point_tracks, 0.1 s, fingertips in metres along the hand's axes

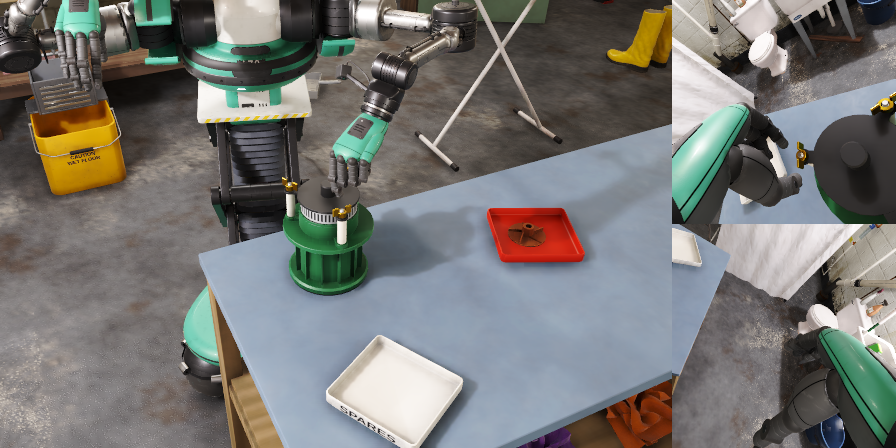R -441 -287 1250, -1 79 61, 14 60 -79, 96, tips 15 -12 123, 21 106 124, 4 106 125, -13 107 122, -28 104 102. L 23 -71 1240, 0 79 61, 64 -47 61, 20, tips 15 -23 124, 15 -72 125, 6 -44 73, -10 -40 65, -22 -39 59. Base. Camera 1782, 1 -79 -61
0: (84.0, 4.3, 1.177)
1: (102.1, 55.6, 1.295)
2: (93.2, 82.0, 1.204)
3 thumb: (0.015, -0.012, 0.123)
4 index: (0.021, 0.106, 0.124)
5 middle: (0.004, 0.106, 0.125)
6 ring: (-0.013, 0.107, 0.122)
7 little: (-0.028, 0.104, 0.102)
10: (348.6, 127.0, 1.167)
11: (354.3, 179.6, 1.252)
12: (340.5, 189.0, 1.228)
13 thumb: (0.015, -0.023, 0.124)
14 index: (0.015, -0.072, 0.125)
15 middle: (0.006, -0.044, 0.073)
16 ring: (-0.010, -0.040, 0.065)
17 little: (-0.022, -0.039, 0.059)
base: (0.000, 0.000, 0.000)

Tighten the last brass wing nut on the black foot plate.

0: (84.5, 4.0, 1.177)
1: (102.5, 55.3, 1.296)
2: (93.6, 81.7, 1.204)
10: (367.8, 106.7, 1.184)
11: (372.1, 160.0, 1.269)
12: (358.9, 168.6, 1.246)
13 thumb: (0.015, -0.022, 0.124)
14 index: (0.015, -0.070, 0.125)
15 middle: (0.006, -0.044, 0.074)
16 ring: (-0.010, -0.040, 0.066)
17 little: (-0.021, -0.039, 0.059)
